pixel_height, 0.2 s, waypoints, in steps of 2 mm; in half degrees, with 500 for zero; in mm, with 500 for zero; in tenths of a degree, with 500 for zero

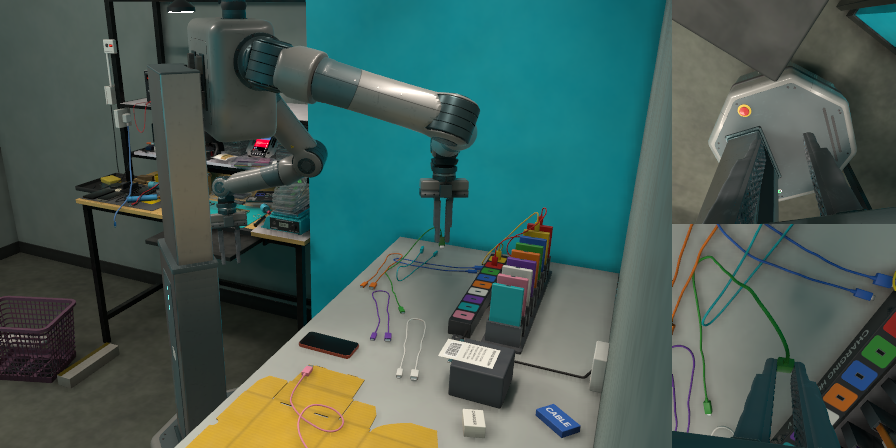R 296 640 1626, 0 99 -11, 100 -1 -2, 16. L -369 869 1995, 6 97 -23, 97 0 26, 40. Base. Camera 1605, 0 35 94, 100 0 0

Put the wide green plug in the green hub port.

R446233484541525495484 L230259368 B500500500
